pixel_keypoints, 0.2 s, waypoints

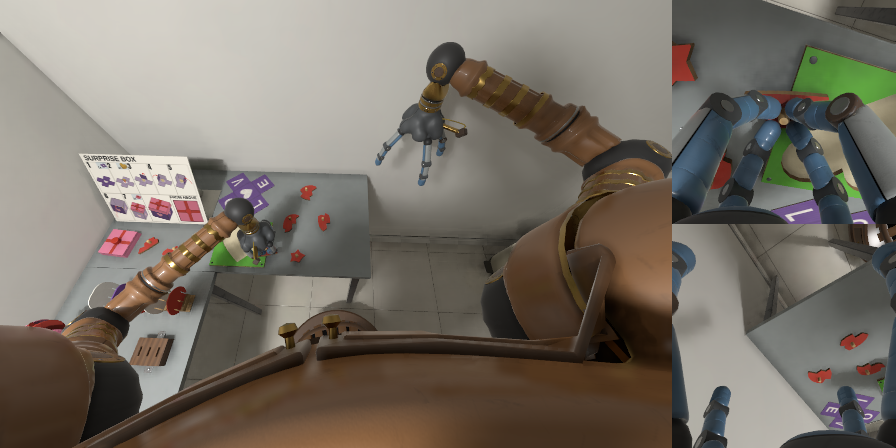R 251 -230 763, 0 49 87, -98 17 -10, 195, tips 0 -110 179, 109 0 179, 0 109 179, -109 0 179. L -286 99 911, 0 49 87, -52 74 -42, 14, tips 0 16 179, 17 0 179, 0 -18 179, -17 0 179. Base. Camera 1686, 0 -48 -88

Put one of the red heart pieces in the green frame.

R584352500602391500542405500t500500500m500500500r500500500 L420516500427538503431532497t500494500i495500500m500505500r506500500 B500500500
